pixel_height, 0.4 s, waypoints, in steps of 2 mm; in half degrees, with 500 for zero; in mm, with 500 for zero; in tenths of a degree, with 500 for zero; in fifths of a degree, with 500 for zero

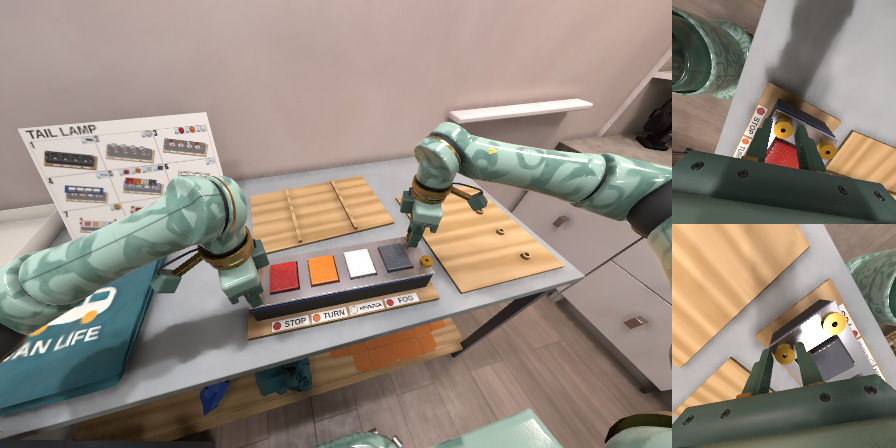R 179 391 345, 0 100 0, -21 0 -98, 32. L -155 389 203, 0 100 0, -46 0 89, 32. Base. Head -14 46. Camera 1269, 0 72 70, 100 0 0

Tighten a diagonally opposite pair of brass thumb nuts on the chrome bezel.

R412235439499402500500 L253291440500404500500 B500500500
